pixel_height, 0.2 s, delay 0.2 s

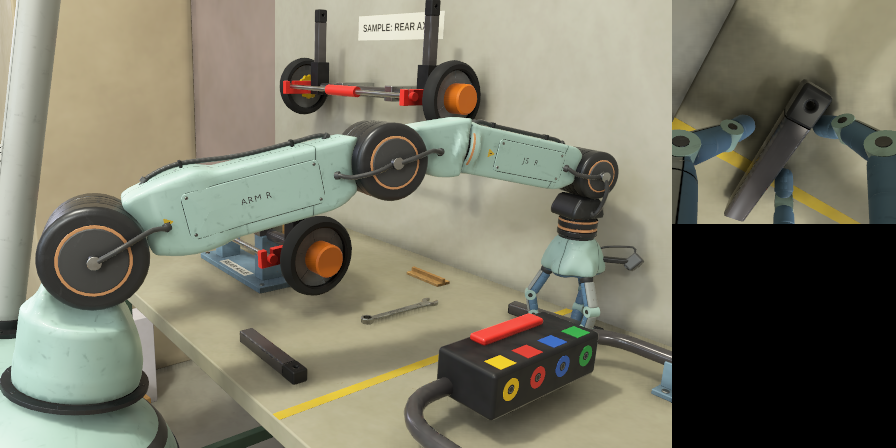R 388 407 945, 0 100 0, -72 0 -70, 58, tips 0 -37 147, 32 18 146, -32 19 146. Base. Camera 422, 1 25 97, 100 -2 0

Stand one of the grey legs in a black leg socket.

R565322014500500500486t500509499i493496500m506497500 B500500500
